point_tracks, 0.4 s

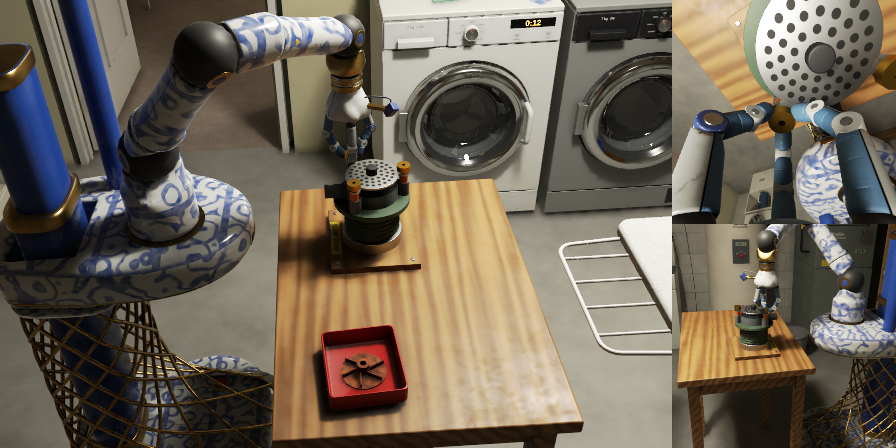R 28 -142 1495, 5 79 61, -81 39 -44, 20, tips 0 -20 145, 15 8 146, -15 8 146. Base. Camera 1784, -4 -79 -61
0: (346.6, 99.0, 1.422)
1: (356.9, 149.0, 1.504)
2: (341.1, 155.8, 1.486)
3: (0.000, -0.020, 0.145)
4: (0.015, 0.008, 0.146)
5: (-0.015, 0.008, 0.146)
base: (0.000, 0.000, 0.000)

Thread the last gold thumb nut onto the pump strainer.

0: (346.6, 98.8, 1.426)
1: (355.0, 152.7, 1.495)
2: (343.2, 151.8, 1.500)
3: (0.000, -0.004, 0.138)
4: (-0.001, -0.004, 0.136)
5: (0.000, -0.003, 0.137)
